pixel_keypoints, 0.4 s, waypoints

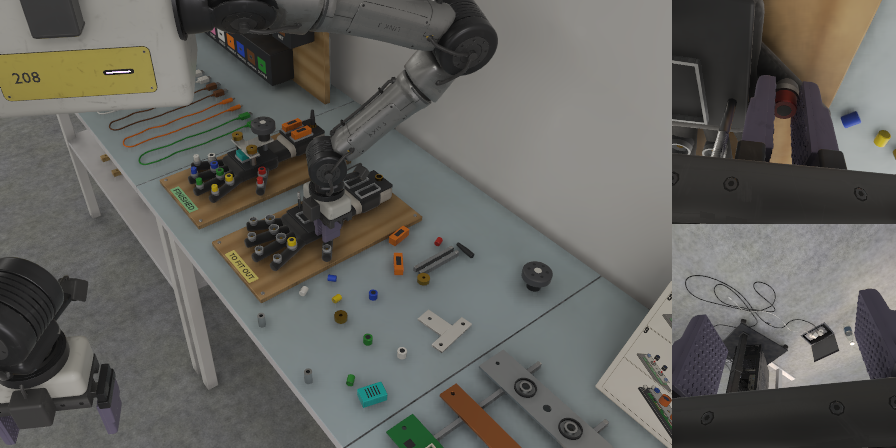R -292 207 704, 1 75 67, 99 -8 8, 94. L -17 13 1341, 1 75 66, 58 54 -61, 16. Base. Camera 958, -1 -74 -67

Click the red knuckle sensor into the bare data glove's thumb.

R192683500 L490438500498517496484498503 B500500500
